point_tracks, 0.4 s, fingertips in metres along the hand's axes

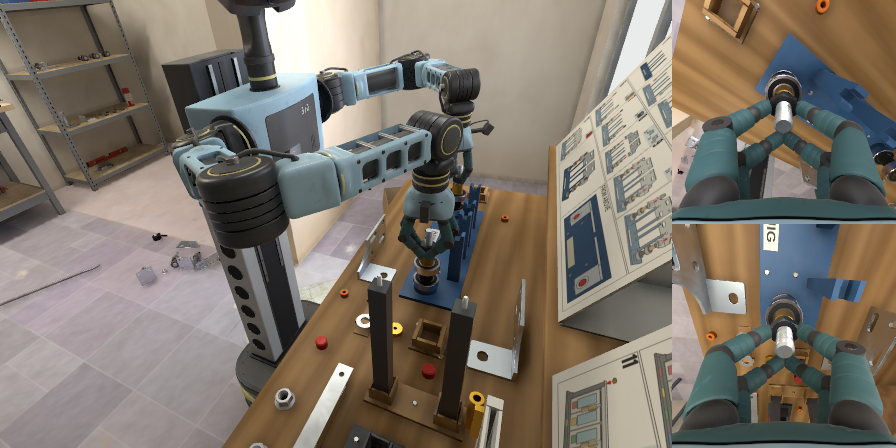R 170 46 664, 9 83 55, 93 13 -35, 21, tips 19 -18 131, 19 19 131, -19 6 126, -19 -6 126. L 293 -119 892, 10 83 55, 15 53 -83, 21, tips 18 18 130, 19 -19 131, -19 -7 126, -19 5 126. Base. Camera 543, -10 -83 -55
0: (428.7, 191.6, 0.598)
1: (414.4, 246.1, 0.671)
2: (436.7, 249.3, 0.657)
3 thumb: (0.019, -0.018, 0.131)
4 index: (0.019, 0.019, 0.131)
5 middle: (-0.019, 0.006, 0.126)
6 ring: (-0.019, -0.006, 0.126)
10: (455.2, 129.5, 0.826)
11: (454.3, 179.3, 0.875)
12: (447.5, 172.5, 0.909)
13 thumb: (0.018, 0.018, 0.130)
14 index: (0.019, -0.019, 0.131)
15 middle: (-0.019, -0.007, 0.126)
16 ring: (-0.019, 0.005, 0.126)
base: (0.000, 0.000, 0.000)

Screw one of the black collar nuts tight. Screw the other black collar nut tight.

0: (420.4, 187.7, 0.609)
1: (415.3, 239.5, 0.686)
2: (420.8, 247.3, 0.664)
3 thumb: (0.019, -0.007, 0.128)
4 index: (0.019, 0.001, 0.125)
5 middle: (-0.019, 0.003, 0.125)
6 ring: (-0.019, -0.002, 0.125)
10: (455.4, 126.8, 0.840)
11: (448.2, 174.4, 0.899)
12: (454.0, 170.8, 0.912)
13 thumb: (0.018, 0.005, 0.126)
14 index: (0.019, 0.003, 0.122)
15 middle: (-0.019, 0.000, 0.124)
16 ring: (-0.019, -0.001, 0.124)
